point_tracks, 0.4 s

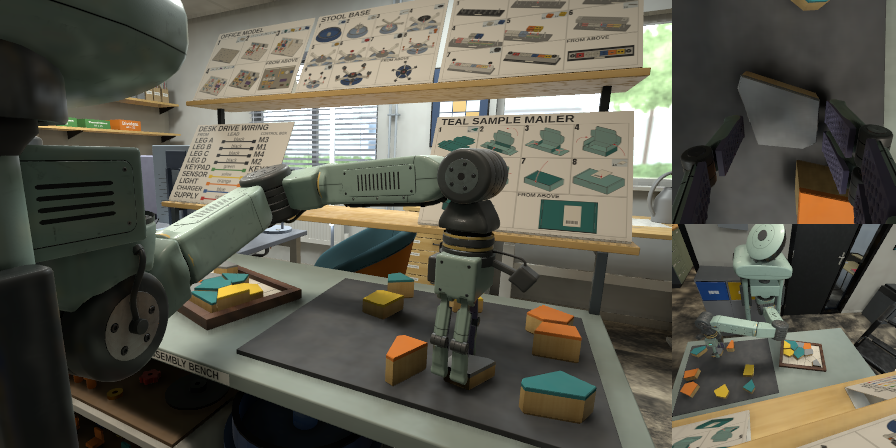R 170 180 525, -1 98 18, -61 14 -78, 63. Base. Camera 310, 1 -98 -18
0: (464.6, 270.0, 0.504)
1: (468.4, 342.3, 0.557)
2: (447.3, 366.6, 0.493)
base: (0.000, 0.000, 0.000)

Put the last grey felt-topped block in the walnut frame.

0: (464.7, 269.8, 0.503)
1: (463.8, 347.5, 0.542)
2: (452.9, 360.0, 0.508)
